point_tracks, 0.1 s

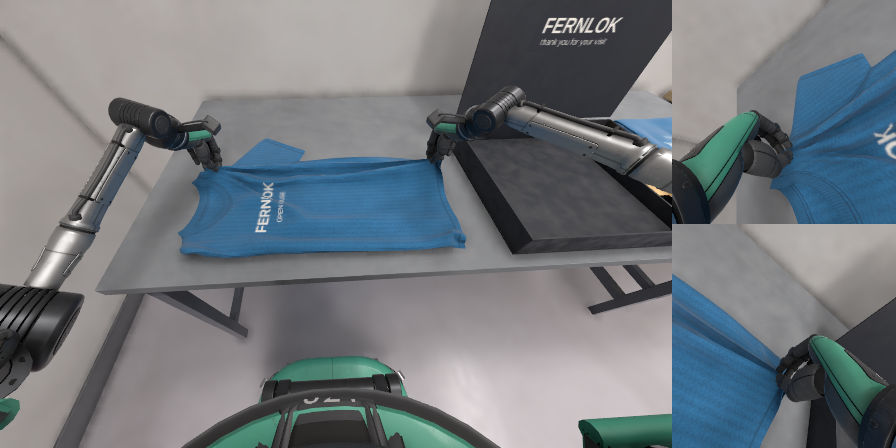R 270 -180 624, -1 57 82, -6 -82 57, 0, tips 16 44 122, 21 58 125, 4 57 125, -12 53 122, -28 55 109. L -324 -153 600, -1 57 82, 7 82 -57, 0, tips 16 -43 122, 22 -58 125, 4 -58 125, -13 -52 122, -28 -55 109. Base. Camera 461, 1 -58 -81
0: (450.7, 116.8, 0.525)
1: (433.1, 160.6, 0.618)
2: (430.9, 155.9, 0.629)
3: (0.016, 0.044, 0.122)
4: (0.021, 0.058, 0.125)
5: (0.004, 0.057, 0.125)
6: (-0.012, 0.053, 0.122)
7: (-0.028, 0.055, 0.109)
10: (191.0, 124.1, 0.502)
11: (213.0, 168.6, 0.594)
12: (214.8, 163.6, 0.606)
13: (0.016, -0.043, 0.122)
14: (0.022, -0.058, 0.125)
15: (0.004, -0.058, 0.125)
16: (-0.013, -0.052, 0.122)
17: (-0.028, -0.055, 0.109)
base: (0.000, 0.000, 0.000)

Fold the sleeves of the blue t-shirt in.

0: (455.4, 111.3, 0.507)
1: (436.6, 157.4, 0.600)
2: (434.3, 152.6, 0.611)
3: (0.018, 0.062, 0.114)
4: (0.020, 0.045, 0.120)
5: (0.004, 0.051, 0.122)
6: (-0.012, 0.054, 0.122)
10: (185.7, 118.5, 0.483)
11: (209.1, 165.5, 0.575)
12: (211.1, 160.5, 0.587)
13: (0.018, -0.062, 0.113)
14: (0.020, -0.045, 0.120)
15: (0.004, -0.051, 0.122)
16: (-0.013, -0.053, 0.122)
